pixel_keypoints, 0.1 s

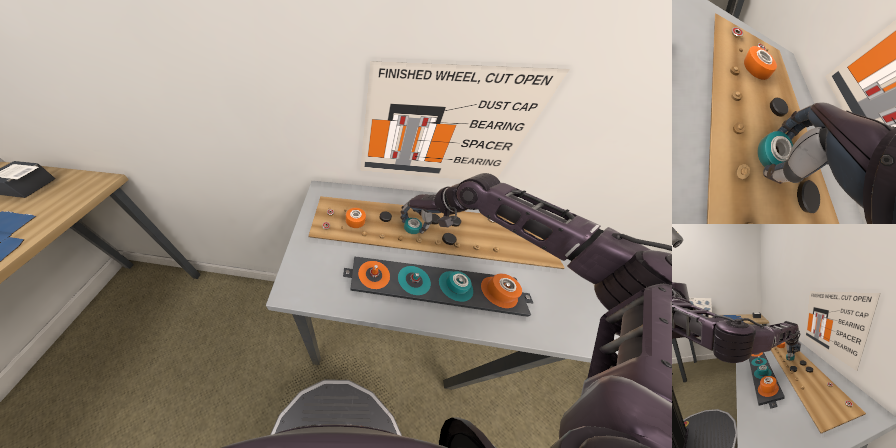R 219 -1 635, 0 66 75, -64 -58 51, 42, tips 13 10 105, 20 65 105, 5 65 105, -8 34 54, -18 33 49. Base. Camera 1361, 0 -66 -75

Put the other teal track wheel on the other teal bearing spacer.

R589448497583505503569491492t501518497i499491499m500490498r500500499l501500498 B500500500
